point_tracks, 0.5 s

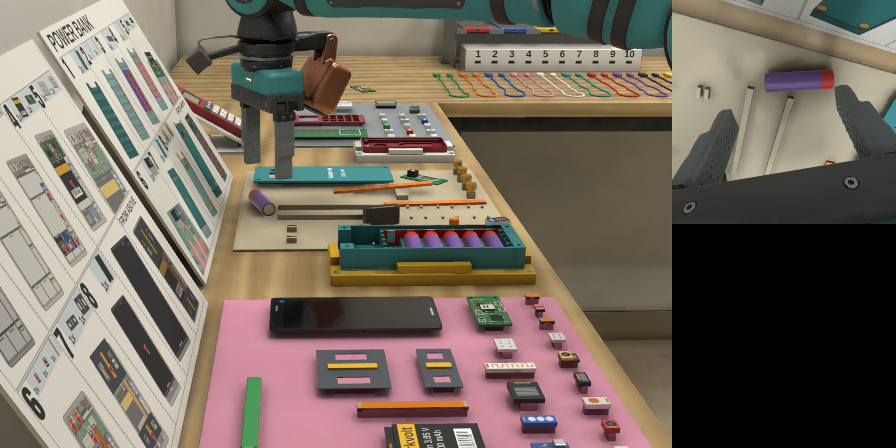R -87 -79 1253, -1 95 31, -51 -27 82, 78. Camera 1208, 1 -95 -31
0: (265.3, 65.7, 1.216)
1: (284.4, 169.2, 1.213)
2: (249.7, 152.4, 1.293)

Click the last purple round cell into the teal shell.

0: (258.2, 76.1, 1.232)
1: (271.0, 179.0, 1.226)
2: (249.0, 160.5, 1.312)
